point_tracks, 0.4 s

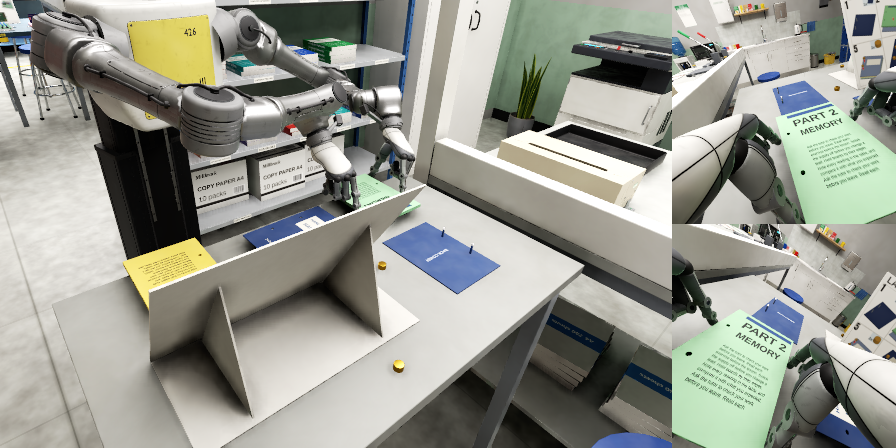R 15 -62 1070, 2 81 59, 59 46 -66, 74, tips 9 -10 133, 17 112 134, 7 47 81, -11 43 72. L 137 -114 1159, -33 90 28, -68 -44 58, 74, tips 9 10 133, 16 -112 134, 6 -47 81, -11 -43 71. Base. Camera 565, 4 -84 -55
0: (339.9, 156.0, 1.000)
1: (330.0, 191.1, 1.101)
2: (352.1, 206.7, 1.039)
3: (0.009, -0.010, 0.133)
4: (0.017, 0.112, 0.134)
5: (0.007, 0.047, 0.081)
6: (-0.011, 0.043, 0.072)
10: (401.3, 139.8, 1.125)
11: (372.3, 175.1, 1.187)
12: (398.0, 188.1, 1.132)
13: (0.009, 0.010, 0.133)
14: (0.016, -0.112, 0.134)
15: (0.006, -0.047, 0.081)
16: (-0.011, -0.043, 0.071)
base: (0.000, 0.000, 0.000)

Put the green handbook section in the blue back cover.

0: (342.5, 155.1, 1.003)
1: (332.3, 190.0, 1.105)
2: (354.6, 205.6, 1.043)
5: (0.006, 0.047, 0.081)
6: (-0.010, 0.043, 0.071)
10: (399.4, 140.0, 1.121)
11: (370.4, 175.5, 1.182)
12: (396.1, 188.5, 1.127)
14: (0.017, -0.113, 0.135)
16: (-0.010, -0.043, 0.071)
